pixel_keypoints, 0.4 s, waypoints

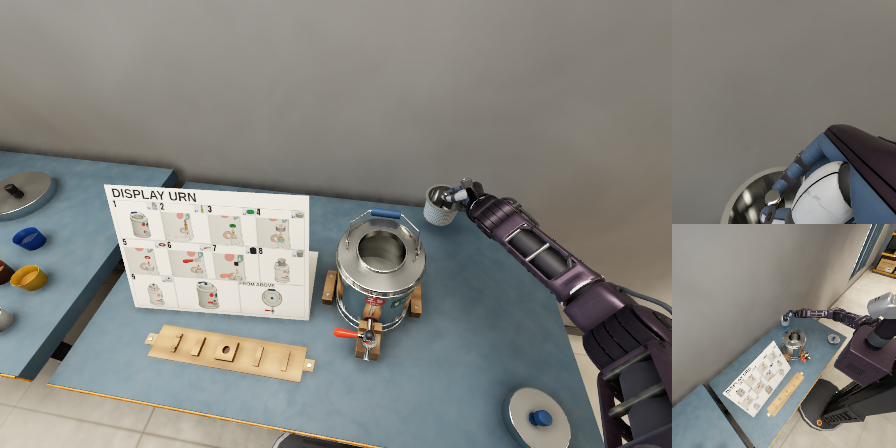R 283 -75 733, -50 -4 86, 75 -52 41, 5, tips 13 25 104, 13 49 105, 5 37 54, -8 33 49, -18 34 44. Base. Camera 677, 0 -63 -78

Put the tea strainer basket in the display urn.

R676399364616421371618414370t501513496i502488495m500501499r499501499l500501499 B500500500
